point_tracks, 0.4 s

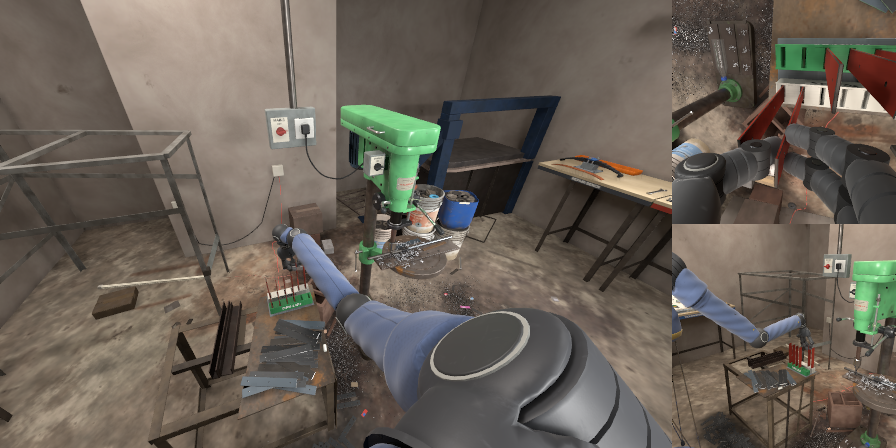R -205 208 1294, 12 64 76, -94 32 -13, 0, tips 0 -10 175, 15 10 177, -15 9 177. Base. Head -45 32. Camera 1084, 0 -84 -54
0: (288.7, 250.6, 1.203)
1: (296.6, 263.2, 1.295)
2: (292.9, 264.6, 1.293)
3: (0.000, -0.010, 0.175)
4: (0.015, 0.010, 0.177)
5: (-0.015, 0.009, 0.177)
base: (0.000, 0.000, 0.000)
head: (-0.786, 0.558)

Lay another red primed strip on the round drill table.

0: (295.3, 246.4, 1.179)
1: (297.3, 260.4, 1.270)
2: (293.2, 261.4, 1.264)
3: (0.000, 0.016, 0.161)
4: (0.015, -0.011, 0.167)
5: (-0.015, -0.011, 0.167)
head: (-0.784, 0.557)
